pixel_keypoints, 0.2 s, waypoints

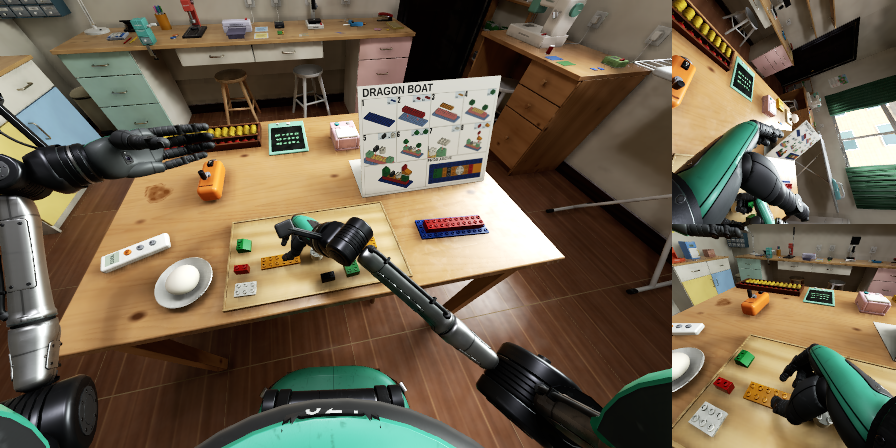R -119 59 530, -56 59 58, -20 -78 60, 13, tips 15 27 124, 16 67 126, 6 43 74, -9 40 66, -21 39 59. L -255 -148 378, 99 -10 -8, -2 51 -86, 96, tips 15 12 123, 21 -106 124, 4 -106 125, -13 -107 122, -28 -104 102. Base. Head -2 44. Camera 511, 0 -61 -79

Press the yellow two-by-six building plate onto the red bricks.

R474490501450544501449527501t500500500i500500500m500500500r500500500l500500500 L285381500
